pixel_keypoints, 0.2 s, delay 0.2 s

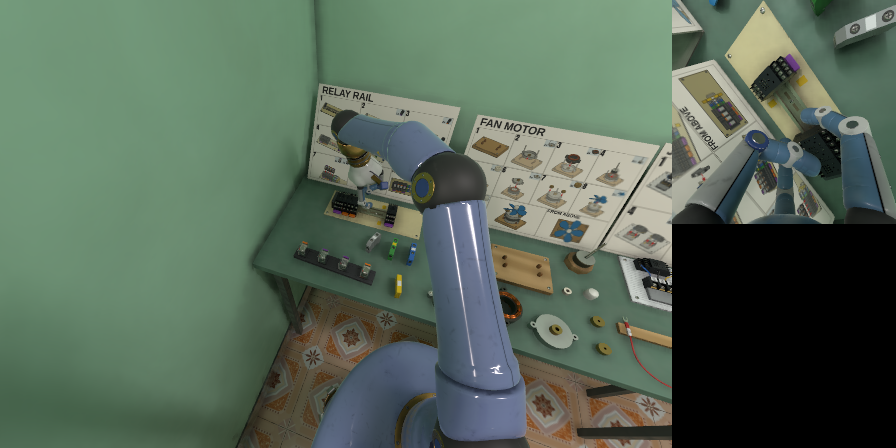R 113 -82 823, 35 54 76, -94 22 27, 41, tips 0 28 102, 24 17 145, -24 16 145. Base. Head 20 53. Camera 687, 0 -60 -80

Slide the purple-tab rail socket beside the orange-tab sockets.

R536422469548447503535465478t500500500i500500500m500500500 B500500500
